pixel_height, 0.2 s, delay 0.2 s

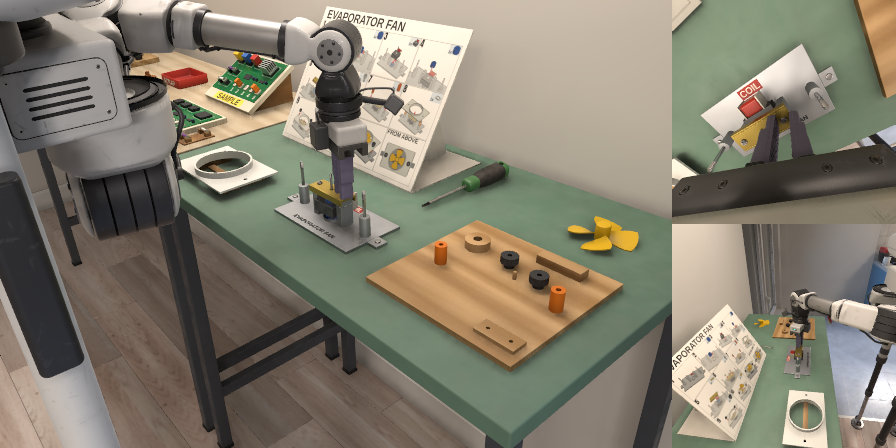R -12 420 879, 0 100 0, 32 0 -95, 15. Base. Camera 483, -3 48 88, 100 6 0

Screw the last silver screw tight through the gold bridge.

R342187063500393500500
